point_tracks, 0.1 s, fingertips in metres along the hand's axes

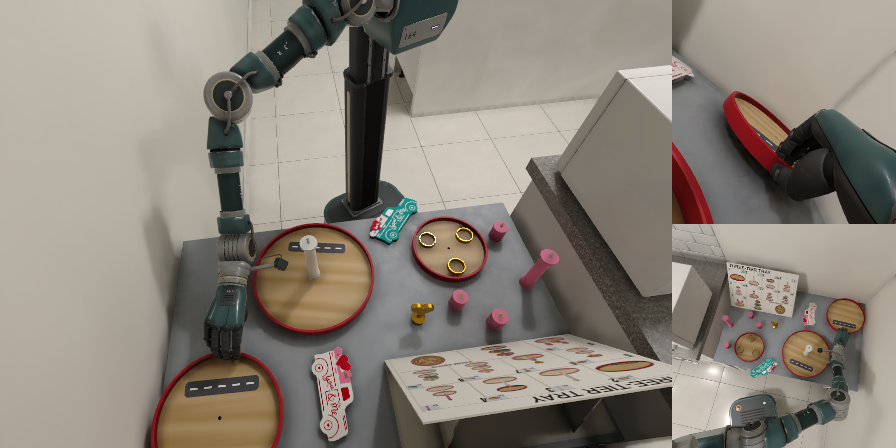R -215 271 764, -7 96 27, 6 28 -96, 0, tips 17 39 122, 21 55 125, 5 54 126, -12 57 121, -28 50 109. Base. Camera 1579, -3 -58 -81
0: (233.4, 299.7, 0.731)
1: (234.9, 347.6, 0.773)
2: (232.9, 353.5, 0.754)
3 thumb: (0.017, 0.039, 0.122)
4 index: (0.021, 0.055, 0.125)
5 middle: (0.005, 0.054, 0.126)
6 ring: (-0.012, 0.057, 0.121)
7 little: (-0.028, 0.050, 0.109)
base: (0.000, 0.000, 0.000)

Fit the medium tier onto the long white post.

0: (231.1, 296.0, 0.717)
1: (232.5, 345.4, 0.759)
2: (230.5, 351.2, 0.740)
3 thumb: (0.020, 0.070, 0.106)
4 index: (0.019, 0.031, 0.113)
5 middle: (0.005, 0.038, 0.117)
6 ring: (-0.012, 0.053, 0.120)
7 little: (-0.027, 0.051, 0.109)
